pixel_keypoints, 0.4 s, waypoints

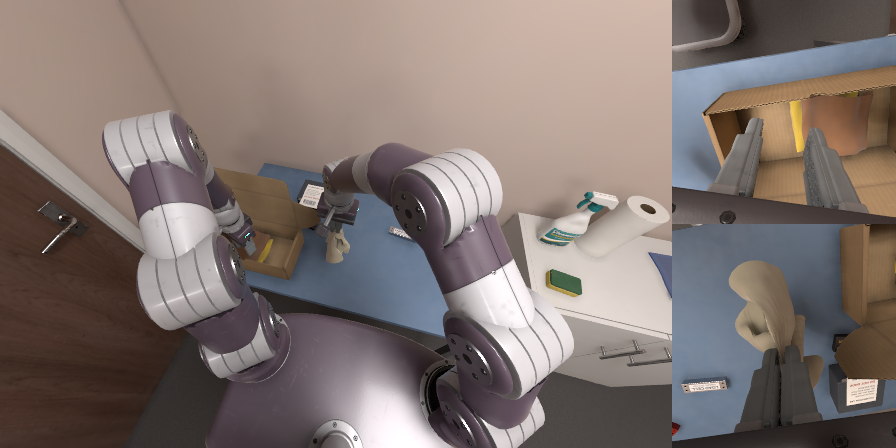R 0 7 717, -5 47 88, -97 -24 8, 6. L -273 67 771, 0 56 83, -83 -46 31, 37. Base. Camera 1676, 0 -57 -82

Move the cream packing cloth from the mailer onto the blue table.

R502494609502525590497524589 L396498500403525500416539500 B500500500
